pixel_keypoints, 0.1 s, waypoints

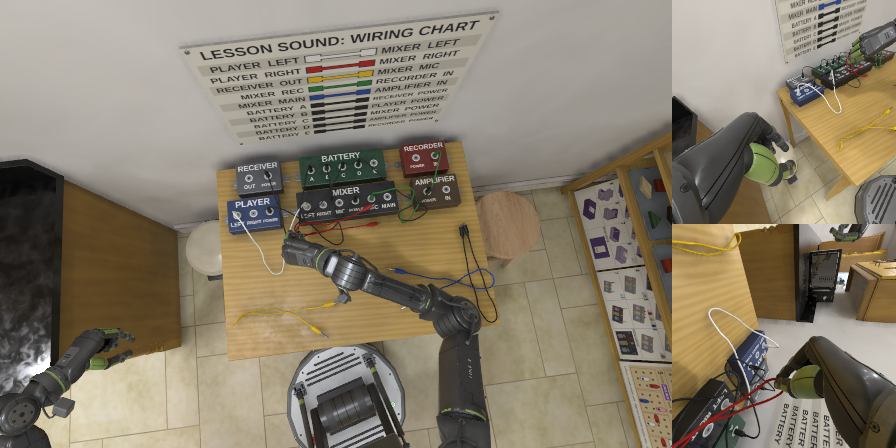R -104 32 967, -17 -56 81, -98 21 -6, 0, tips 15 41 126, 17 51 125, 6 45 63, -10 43 56, -22 42 51. L -480 282 853, 42 23 88, -5 97 -23, 6, tips 15 -32 124, 15 -62 125, 6 -44 74, -10 -40 66, -22 -39 60. Base. Camera 1965, 0 -21 -98

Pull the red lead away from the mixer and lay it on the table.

R464561500465516500455519500t502519493i503483493m500500500r500500500l501500500 L239686499292692498295670500t501500500i499500500m500500500r500500500l500500500 B500499500
